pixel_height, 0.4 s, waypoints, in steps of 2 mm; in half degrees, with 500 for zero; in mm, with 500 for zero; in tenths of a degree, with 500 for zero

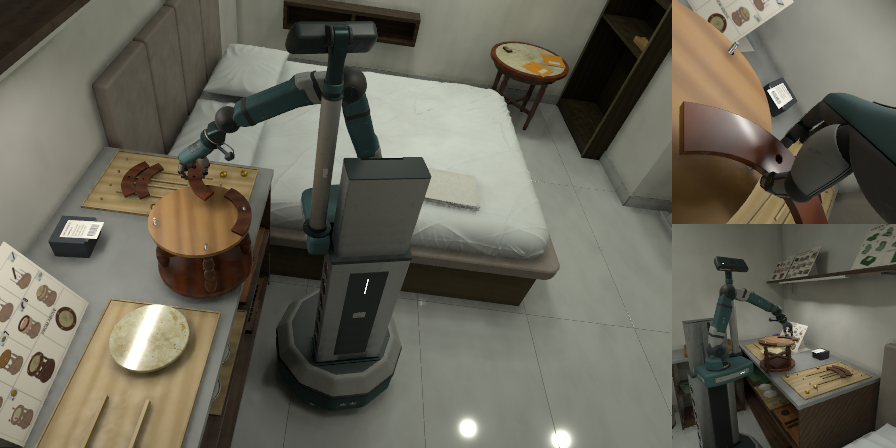R -336 986 1143, -3 99 13, -96 0 -26, 20, tips 14 23 124, 14 72 125, 6 44 63. Base. Camera 2048, 8 71 70, 99 -11 0

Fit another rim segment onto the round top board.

R194178526500500500485t502529490i505471490m500500500
